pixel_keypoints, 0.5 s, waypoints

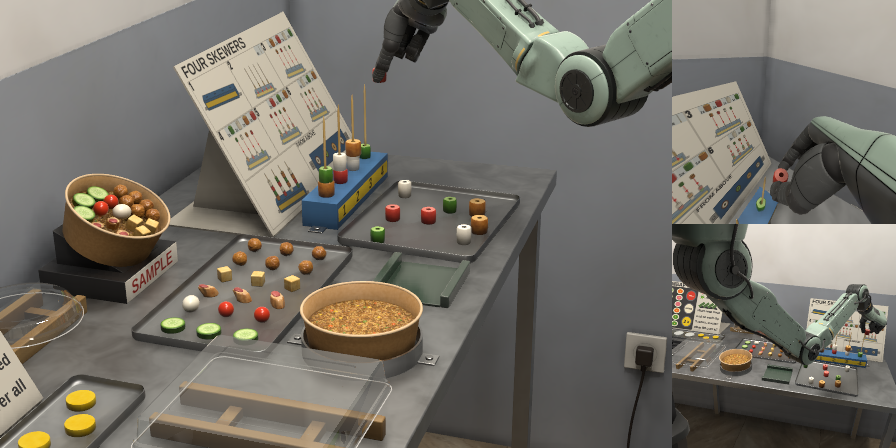R 77 -262 1880, -39 82 41, 17 -37 91, 7, tips 20 38 148, 21 74 150, 8 54 76, -13 51 67. Base. Camera 672, -2 -93 -38

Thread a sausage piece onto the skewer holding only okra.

R571171500541268502542264499t501514496i502486496m500500500r500499500 B501500500
